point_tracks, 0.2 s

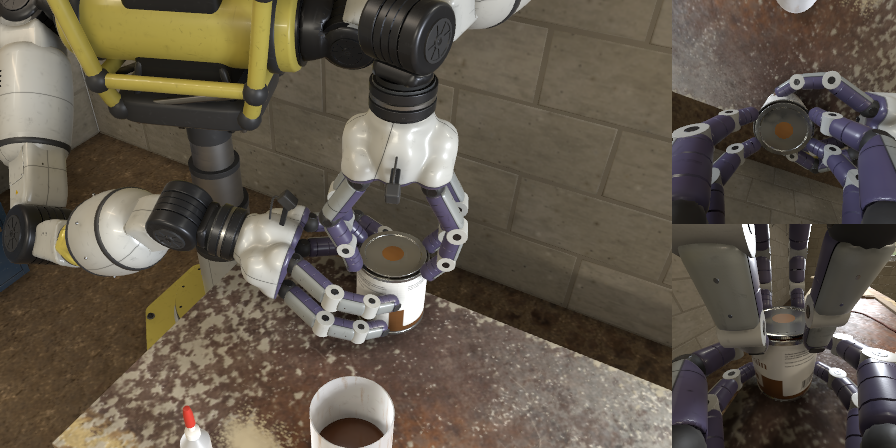R 78 94 1017, 95 32 -1, -22 63 -75, 96, tips 30 -61 234, 29 61 234, -29 62 234, -29 -61 234. L 84 37 968, 1 77 64, -99 -10 13, 82, tips 30 53 234, 29 -55 234, -29 -53 234, -29 54 234. Camera 779, -1 -77 -64
0: (311.6, 258.9, 1.018)
1: (391.0, 258.5, 1.060)
2: (378.8, 311.0, 0.974)
3: (0.030, -0.061, 0.234)
4: (0.029, 0.061, 0.234)
5: (-0.029, 0.062, 0.234)
6: (-0.029, -0.061, 0.234)
10: (396.3, 182.3, 0.891)
11: (357.9, 244.5, 0.975)
12: (427.1, 251.8, 0.961)
13: (0.030, 0.053, 0.234)
14: (0.029, -0.055, 0.234)
15: (-0.029, -0.053, 0.234)
16: (-0.029, 0.054, 0.234)

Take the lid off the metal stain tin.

0: (311.0, 262.1, 1.022)
1: (389.4, 264.3, 1.059)
2: (378.9, 310.0, 0.983)
3: (0.029, -0.027, 0.227)
4: (0.029, 0.009, 0.221)
5: (-0.029, 0.010, 0.221)
6: (-0.029, -0.010, 0.221)
10: (396.8, 174.6, 0.882)
11: (363.2, 238.5, 0.965)
12: (422.4, 244.7, 0.953)
13: (0.030, 0.021, 0.225)
14: (0.029, -0.006, 0.219)
15: (-0.029, -0.007, 0.220)
16: (-0.029, 0.007, 0.220)
